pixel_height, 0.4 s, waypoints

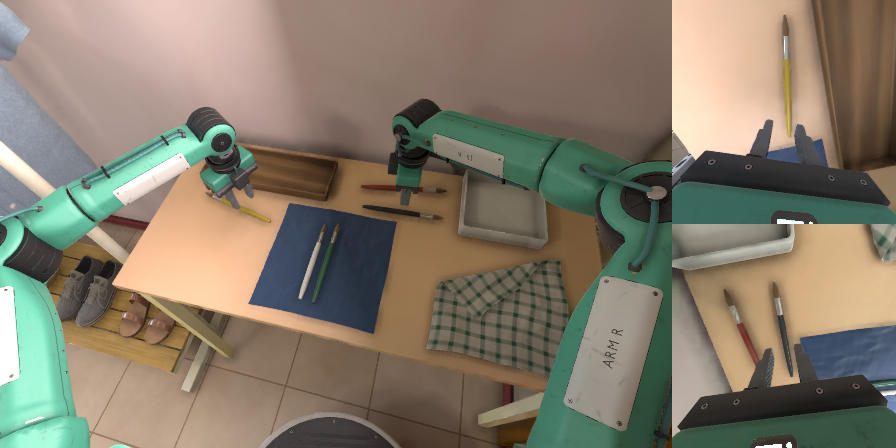R 123 668 511, 1 100 1, -22 1 -98, 31. L -263 670 516, 0 100 -1, 66 0 75, 33. Base. Camera 751, -5 84 54, 100 6 0

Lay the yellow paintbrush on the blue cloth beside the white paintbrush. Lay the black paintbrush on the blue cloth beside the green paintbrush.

R405193083500500500500 L228189082500474500499 B500500500
